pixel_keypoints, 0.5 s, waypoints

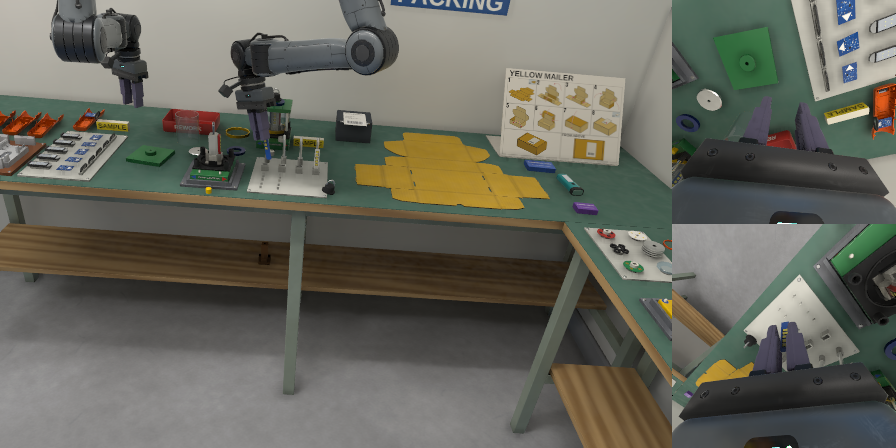R -199 -237 1434, 12 93 36, -83 -10 55, 13. L -596 -361 1579, -9 85 51, -86 -32 39, 34. Base. Camera 1501, 9 -85 -51

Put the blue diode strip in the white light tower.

R370259486379330489376329489 L293254500
